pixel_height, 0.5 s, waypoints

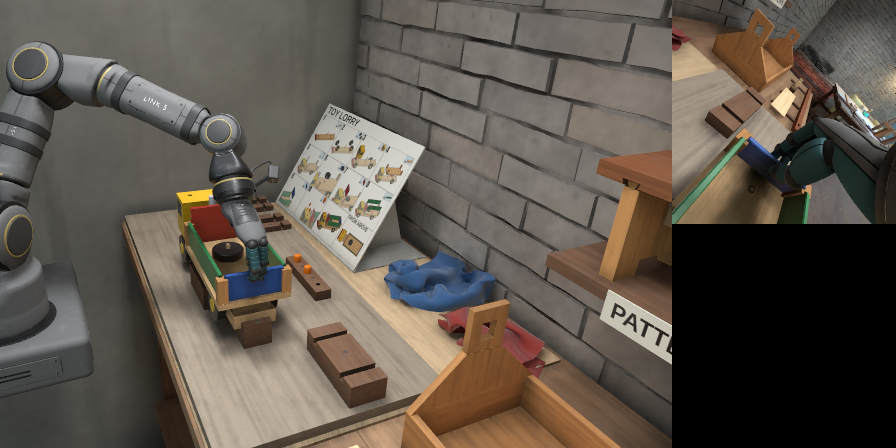R -101 430 756, 3 100 2, 39 0 -92, 2, tips 13 29 104, 21 43 105, 6 44 103. Camera 576, 2 41 91, 100 -6 0

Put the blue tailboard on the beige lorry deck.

R254269153500500500503t500497500i500504501m499502500
